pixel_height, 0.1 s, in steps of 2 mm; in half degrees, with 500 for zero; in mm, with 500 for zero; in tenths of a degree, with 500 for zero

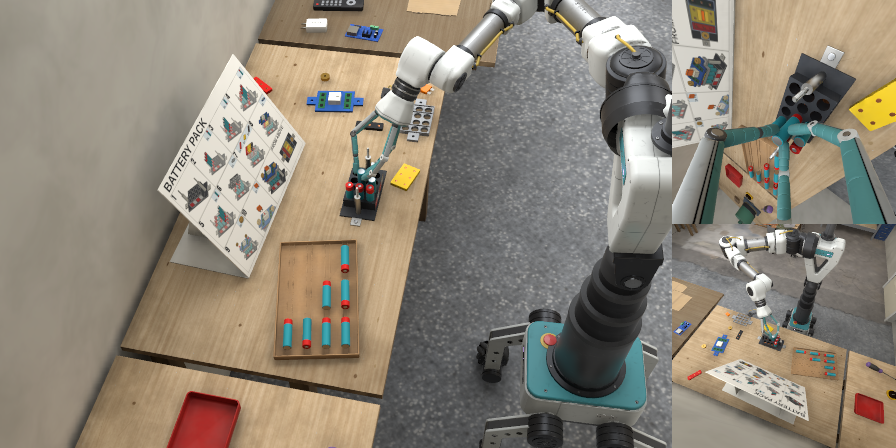R -14 1294 1149, -46 80 -38, 86 31 -40, 16, tips 0 -14 199, 11 6 198, -13 8 199. Base. Camera 2176, -5 79 61, 100 6 0

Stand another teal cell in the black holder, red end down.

R362174437500500500485t500505498i497498499m506494497 B500500500
